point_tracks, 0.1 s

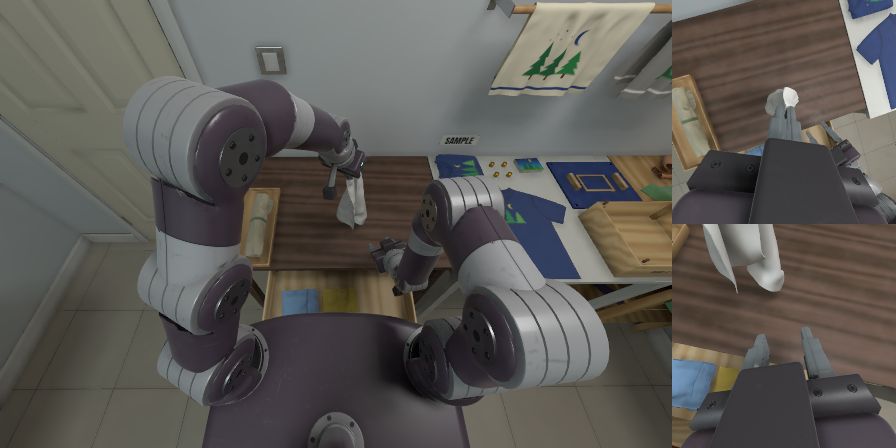R 136 66 817, -15 -24 96, 93 -35 6, 45. L 37 -133 686, 22 12 97, 89 39 -25, 2. Base. Head 0 57. Camera 1630, 0 -54 -84
0: (393.2, 258.8, 0.702)
1: (369.2, 248.2, 0.815)
2: (388.8, 240.7, 0.819)
10: (339.5, 154.2, 0.570)
11: (352.9, 172.9, 0.684)
12: (345.3, 170.1, 0.689)
base: (0.000, 0.000, 0.000)
head: (0.002, 1.001)

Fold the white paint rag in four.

0: (389.8, 257.9, 0.708)
1: (365.1, 243.5, 0.816)
2: (384.8, 236.8, 0.822)
10: (340.9, 147.0, 0.581)
11: (353.7, 165.2, 0.695)
12: (346.8, 162.7, 0.699)
